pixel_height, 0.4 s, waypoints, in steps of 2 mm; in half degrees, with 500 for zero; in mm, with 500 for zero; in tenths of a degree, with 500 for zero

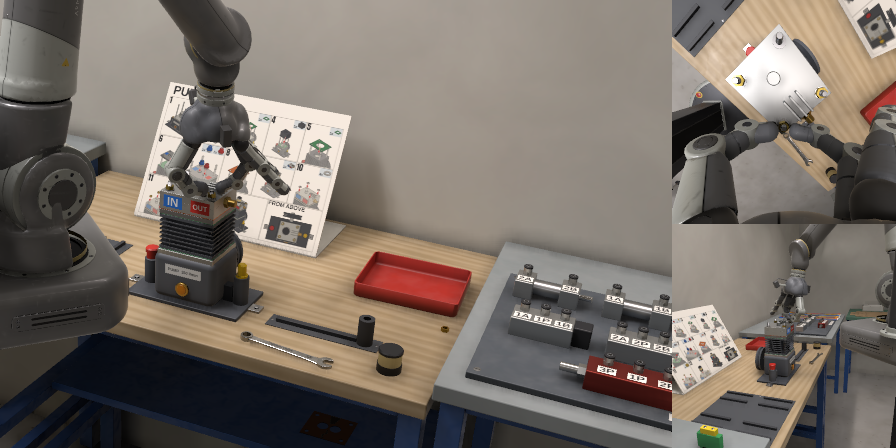R -158 594 1503, -1 99 17, 90 -6 43, 13, tips 0 -19 157, 30 121 161, 0 17 160, -30 119 162. Base. Camera 1596, 4 39 92, 100 -9 0

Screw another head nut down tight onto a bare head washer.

R210191501501411485501t500500500i500505496m500500500r500506494
